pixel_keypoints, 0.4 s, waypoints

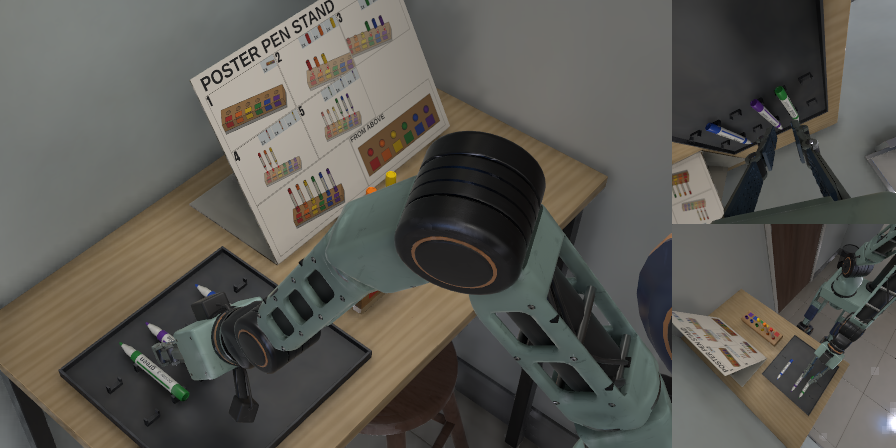R -199 154 1225, -50 16 85, -77 36 -52, 28. Camera 1067, 0 -70 -72

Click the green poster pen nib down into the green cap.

R361689505337679503307713503
